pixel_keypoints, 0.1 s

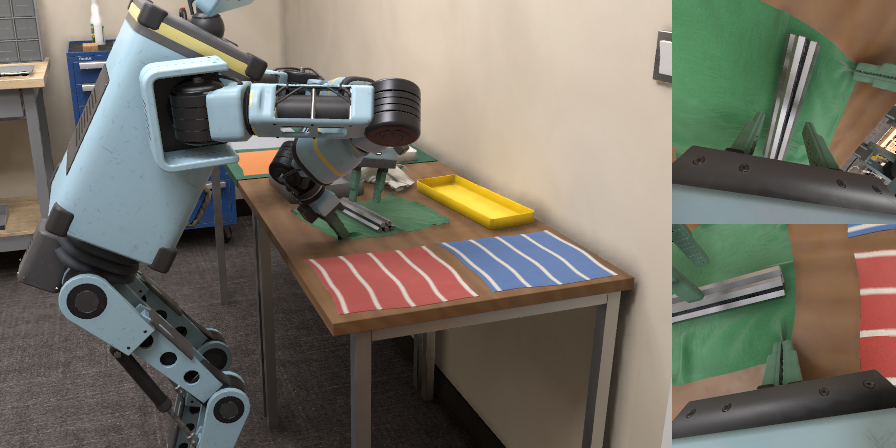R 13 17 1685, 50 67 54, 50 29 -82, 2. L 67 -63 1798, -15 96 23, -85 -1 -52, 54. Base. Camera 1381, -1 -94 -34

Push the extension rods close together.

R476454500503509499506512502 L527386494511464499538459498 B500500500
